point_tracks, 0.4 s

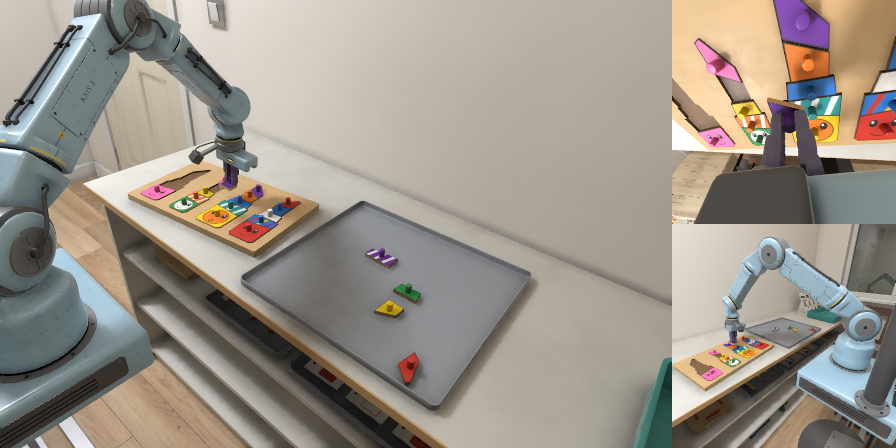R -276 -121 1160, -13 79 59, 83 42 -38, 11. Base. Camera 637, 4 -83 -55
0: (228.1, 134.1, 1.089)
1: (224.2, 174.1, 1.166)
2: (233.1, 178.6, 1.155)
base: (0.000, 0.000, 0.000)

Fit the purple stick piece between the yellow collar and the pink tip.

0: (212.0, 130.8, 1.146)
1: (210.1, 169.4, 1.222)
2: (215.5, 172.4, 1.215)
